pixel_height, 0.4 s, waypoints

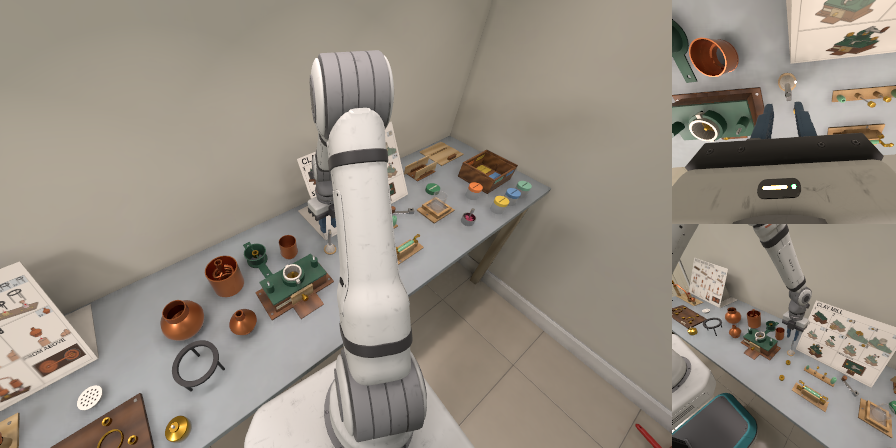R -23 656 612, 0 100 1, 81 0 59, 30. Base. Camera 790, 0 73 69, 100 0 0

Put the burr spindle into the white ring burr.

R329229101499501500500 B500500500
